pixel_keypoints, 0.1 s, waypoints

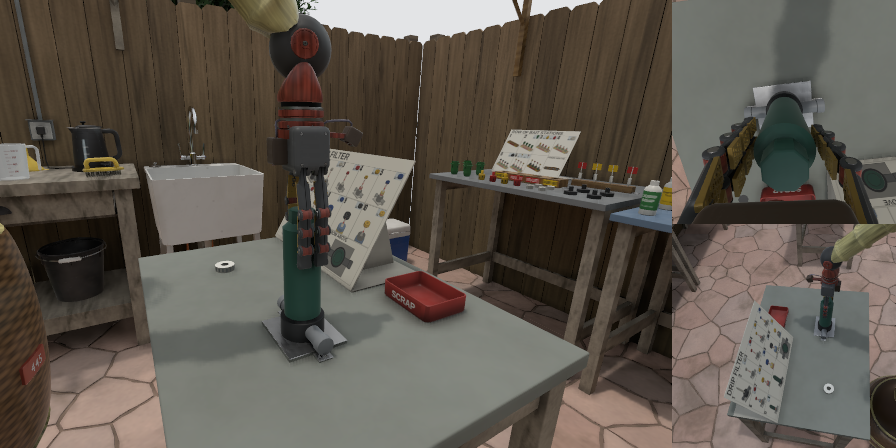R -52 34 550, -2 96 28, -44 -25 86, 68. Base. Camera 338, 2 -96 -27

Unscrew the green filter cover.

R465415500475538538457525466 B501500500
